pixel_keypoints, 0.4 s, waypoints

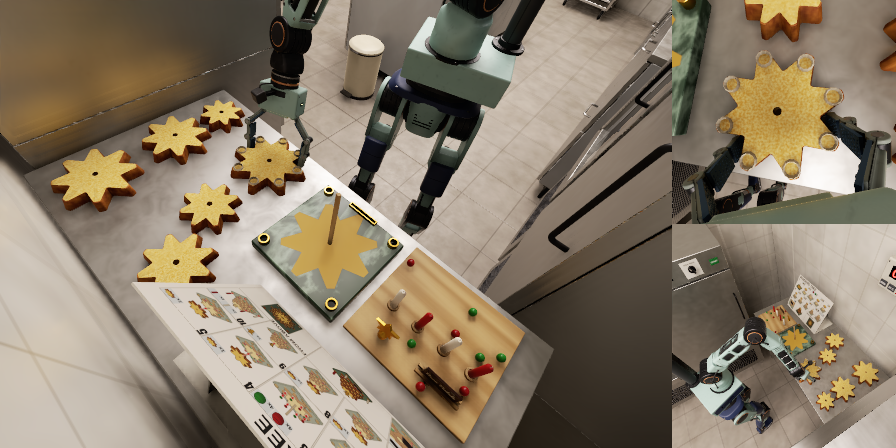R -158 -174 822, -23 78 58, -93 -35 11, 129. Base. Camera 608, 11 -55 -82

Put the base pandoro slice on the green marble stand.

R445329498463410500416384498
